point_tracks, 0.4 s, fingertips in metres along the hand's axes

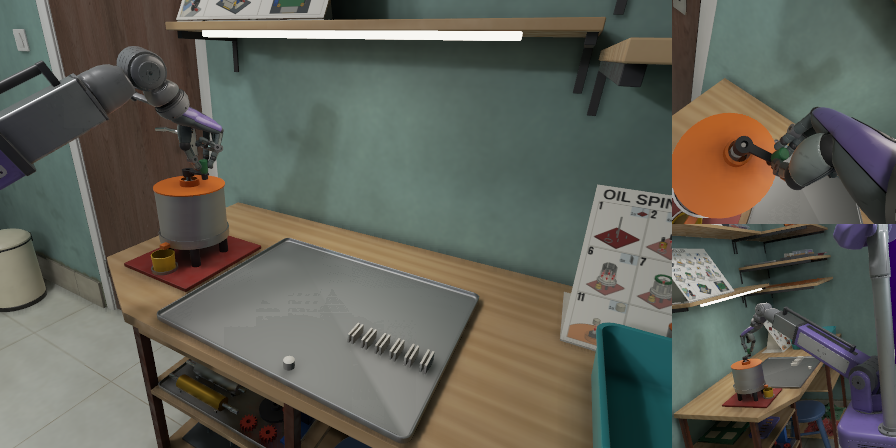R -295 -134 891, -3 91 42, 61 -32 72, 10, tips 15 36 121, 24 61 122, 6 60 122, -8 28 65, -16 31 57. Base. Camera 484, 3 -92 -39
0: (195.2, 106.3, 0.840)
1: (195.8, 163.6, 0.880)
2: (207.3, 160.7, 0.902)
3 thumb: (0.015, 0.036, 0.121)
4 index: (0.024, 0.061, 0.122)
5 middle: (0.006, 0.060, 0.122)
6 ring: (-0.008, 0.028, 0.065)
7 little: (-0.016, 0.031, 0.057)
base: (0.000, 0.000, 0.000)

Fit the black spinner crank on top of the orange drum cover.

0: (195.6, 111.5, 0.844)
1: (198.1, 167.8, 0.887)
2: (205.8, 165.8, 0.902)
3 thumb: (0.016, 0.050, 0.116)
4 index: (0.023, 0.055, 0.121)
5 middle: (0.006, 0.050, 0.117)
6 ring: (-0.008, 0.028, 0.063)
